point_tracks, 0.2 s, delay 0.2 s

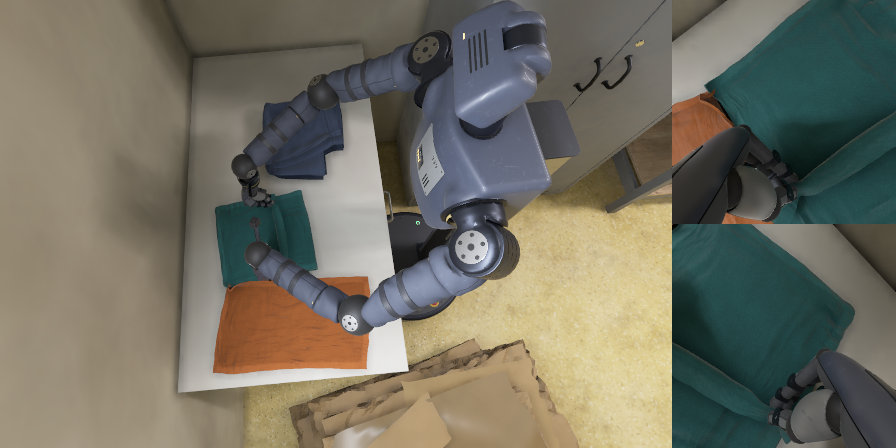R -229 -73 1285, 59 21 78, -79 37 49, 0, tips 17 37 125, 21 51 126, 8 53 126, -13 47 121, -28 49 109. L -182 123 1216, 57 11 82, 79 -33 -51, 0, tips 14 -39 124, 21 -52 126, 3 -50 124, -13 -47 122, -28 -49 109. Base. Camera 2025, -2 -33 -94
0: (240.1, 192.0, 1.191)
1: (269.8, 200.4, 1.280)
2: (265.7, 202.8, 1.290)
3: (0.017, 0.037, 0.125)
4: (0.021, 0.051, 0.126)
5: (0.008, 0.053, 0.126)
6: (-0.013, 0.047, 0.121)
7: (-0.028, 0.049, 0.109)
10: (250.8, 260.0, 1.118)
11: (280.9, 260.1, 1.211)
12: (276.5, 261.8, 1.221)
13: (0.014, -0.039, 0.124)
14: (0.021, -0.052, 0.126)
15: (0.003, -0.050, 0.124)
16: (-0.013, -0.047, 0.122)
17: (-0.028, -0.049, 0.109)
base: (0.000, 0.000, 0.000)

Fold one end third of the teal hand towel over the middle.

0: (240.6, 190.5, 1.185)
1: (275.3, 196.5, 1.263)
2: (260.0, 205.0, 1.297)
3: (0.015, 0.010, 0.124)
4: (0.020, 0.078, 0.125)
5: (0.004, 0.081, 0.125)
6: (-0.012, 0.080, 0.122)
7: (-0.028, 0.082, 0.109)
10: (251.2, 258.9, 1.111)
11: (286.6, 257.4, 1.194)
12: (270.4, 263.5, 1.228)
13: (0.015, -0.010, 0.124)
14: (0.021, -0.080, 0.125)
15: (0.005, -0.079, 0.125)
16: (-0.014, -0.076, 0.122)
17: (-0.028, -0.082, 0.110)
